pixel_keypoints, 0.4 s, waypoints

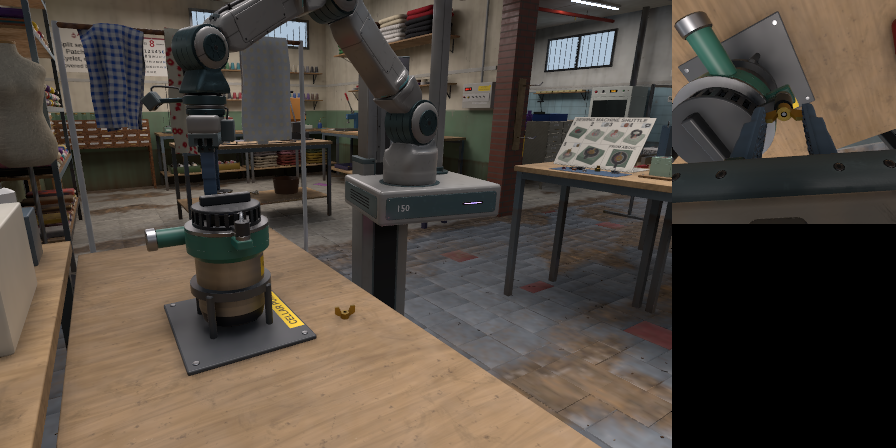R -218 -67 732, 0 96 27, -16 -26 95, 35. Base. Camera 355, -1 -96 -27

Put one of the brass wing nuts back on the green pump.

R370334499373444490378434507 B500500500
